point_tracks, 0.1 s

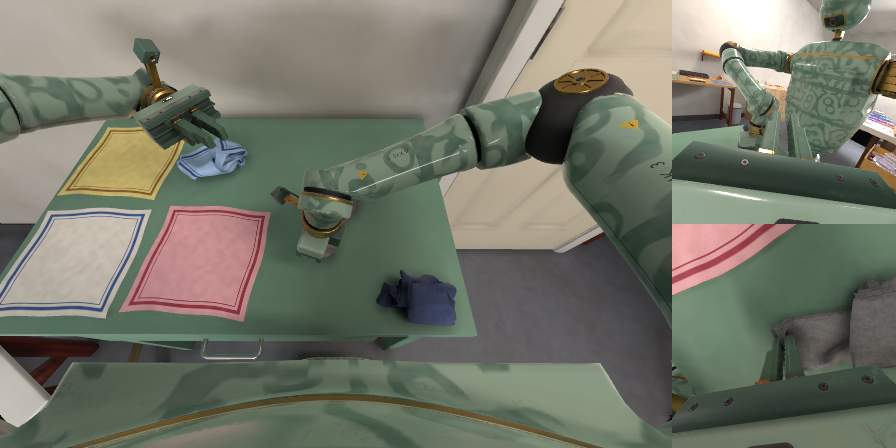R -48 52 554, -17 45 88, 28 -83 48, 6. L -183 -131 380, 77 48 -42, -64 66 -40, 12. Base. Head 0 60. Camera 1303, 0 -50 -87
0: (319.5, 221.5, 0.449)
1: (311.1, 252.1, 0.548)
2: (314.9, 241.8, 0.560)
10: (171.6, 110.2, 0.430)
11: (202.8, 140.2, 0.373)
12: (220.6, 128.9, 0.386)
base: (0.000, 0.000, 0.000)
head: (0.001, 1.047)

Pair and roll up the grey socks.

0: (319.8, 220.1, 0.451)
1: (311.6, 250.3, 0.551)
2: (314.9, 241.1, 0.562)
10: (171.6, 110.2, 0.430)
11: (202.9, 140.1, 0.373)
12: (220.7, 128.9, 0.386)
